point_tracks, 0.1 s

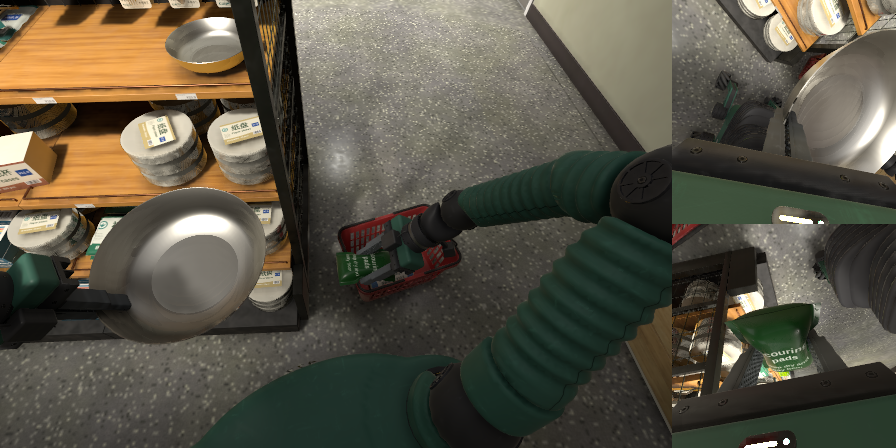R 67 98 750, -60 47 65, 9 84 -53, 57. L -326 121 486, 32 26 91, 71 -70 -4, 3. Base. Head -20 57. Camera 1367, 0 -54 -84
0: (402.6, 243.1, 0.672)
1: (362.1, 250.6, 0.771)
2: (366.6, 281.4, 0.730)
10: (19.7, 300.7, 0.377)
11: (121.2, 299.2, 0.486)
12: (110.9, 309.7, 0.487)
base: (0.000, 0.000, 0.000)
head: (-0.350, 1.001)

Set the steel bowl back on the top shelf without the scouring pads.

0: (402.3, 242.9, 0.673)
1: (361.9, 250.8, 0.771)
2: (366.3, 280.9, 0.730)
10: (18.3, 300.9, 0.377)
11: (120.0, 299.5, 0.486)
12: (110.9, 308.8, 0.487)
base: (0.019, 0.049, -0.030)
